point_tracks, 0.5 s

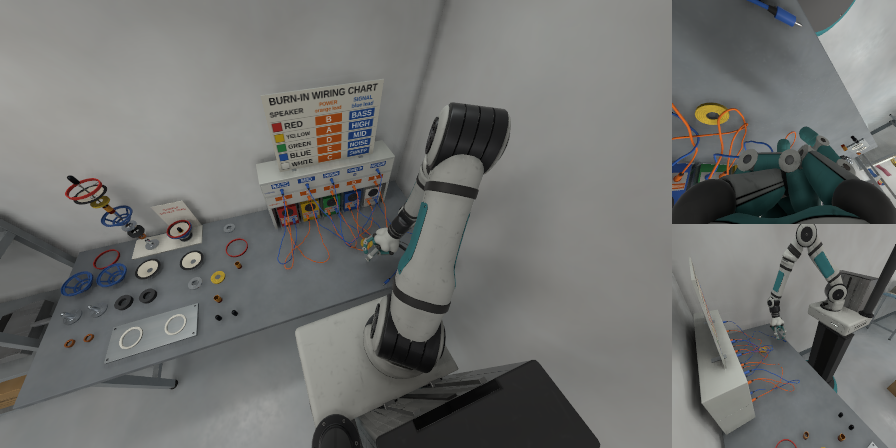R 150 128 914, -41 63 66, -90 -15 -41, 51, tips 0 44 54, -14 8 64, 17 23 147, -17 23 147, 14 1 68. Base. Camera 919, 0 -61 -80
0: (388.4, 236.8, 0.835)
1: (379.0, 255.1, 0.929)
2: (364.4, 253.4, 0.899)
3: (0.000, 0.044, 0.054)
4: (-0.014, 0.008, 0.064)
5: (0.017, 0.023, 0.147)
6: (-0.017, 0.023, 0.147)
7: (0.014, 0.001, 0.068)
base: (0.000, 0.000, 0.000)

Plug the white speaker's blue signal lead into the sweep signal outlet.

0: (403.7, 248.9, 0.883)
1: (393.3, 271.3, 0.951)
2: (384.6, 273.6, 0.900)
3: (0.000, 0.040, 0.070)
4: (0.006, -0.002, 0.024)
6: (-0.018, 0.023, 0.146)
7: (-0.005, 0.005, 0.020)
